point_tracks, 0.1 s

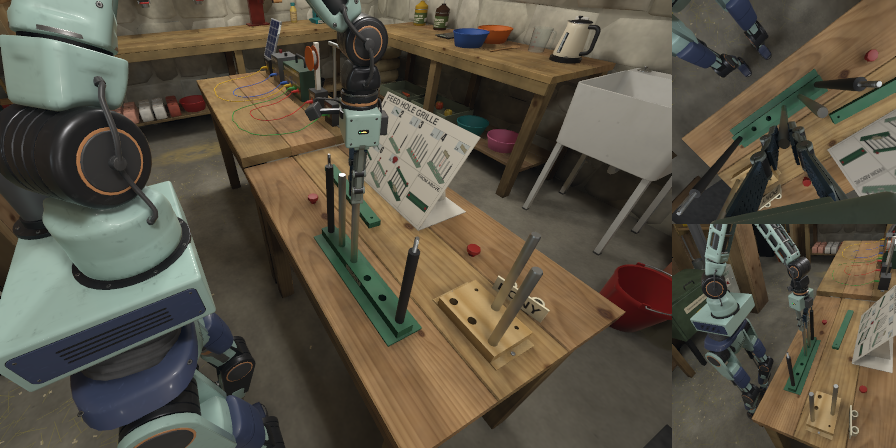R 42 -70 655, 1 76 65, -12 -65 75, 17. Base. Camera 621, -1 -76 -65
0: (356.9, 136.7, 0.577)
1: (356.6, 195.0, 0.641)
2: (353.6, 185.1, 0.669)
base: (0.000, 0.000, 0.000)

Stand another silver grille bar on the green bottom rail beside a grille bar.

0: (356.7, 143.6, 0.586)
1: (355.6, 198.1, 0.657)
2: (354.0, 192.7, 0.672)
